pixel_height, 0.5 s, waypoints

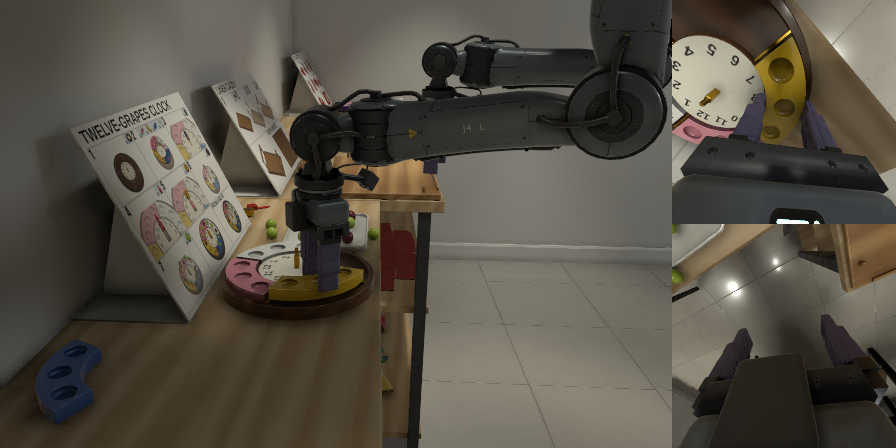R 210 280 1198, 0 100 0, 33 0 95, 94. L -24 349 775, 0 100 0, 43 0 -90, 48. Base. Camera 403, 0 33 94, 100 0 0

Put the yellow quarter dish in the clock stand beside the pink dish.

R434161123 L319280044500500500490 B500500500
